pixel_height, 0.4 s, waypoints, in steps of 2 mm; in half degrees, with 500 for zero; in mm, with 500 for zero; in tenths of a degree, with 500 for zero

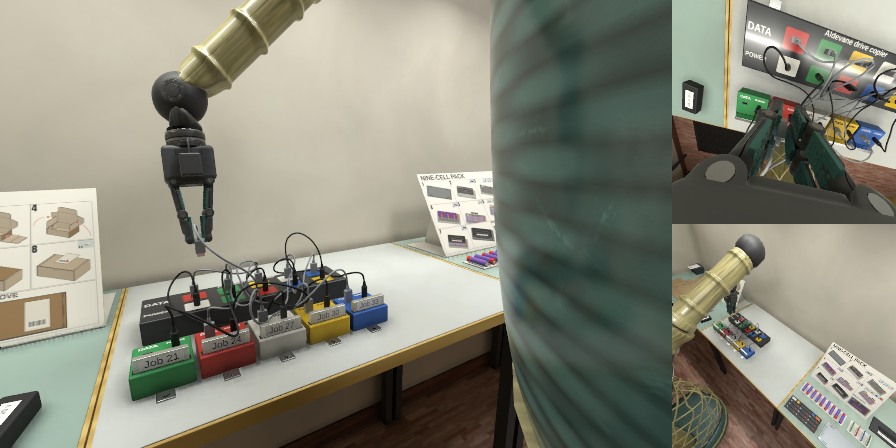R -245 119 541, 9 99 -15, 88 -1 48, 15. Base. Camera 1096, 0 20 98, 100 2 0

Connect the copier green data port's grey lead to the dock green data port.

R146285455470501485485 B500500500
